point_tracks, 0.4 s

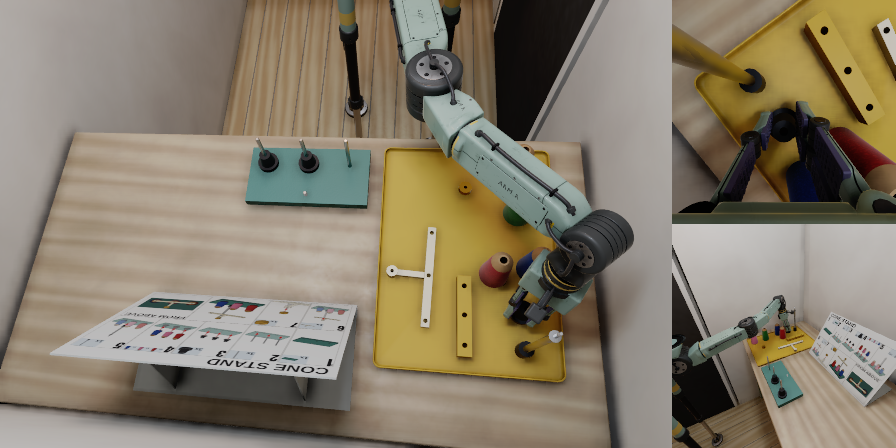R 335 155 857, -6 54 84, -77 -56 30, 27. Base. Camera 938, -11 -36 -93
0: (553.5, 281.2, 0.756)
1: (535.4, 318.9, 0.850)
2: (512.0, 302.6, 0.864)
base: (0.000, 0.000, 0.000)

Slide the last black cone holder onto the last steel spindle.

0: (527.6, 264.5, 0.717)
1: (506.1, 301.4, 0.814)
2: (494.9, 294.2, 0.821)
